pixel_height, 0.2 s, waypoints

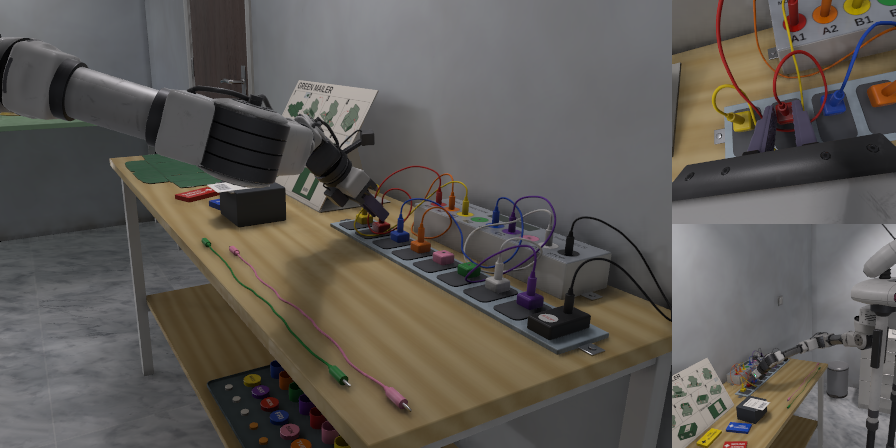R 81 316 1101, 63 70 34, 48 -1 -88, 22. Base. Camera 368, 0 30 96, 100 0 0

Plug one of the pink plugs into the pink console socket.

R372198080502502504500 B500500500
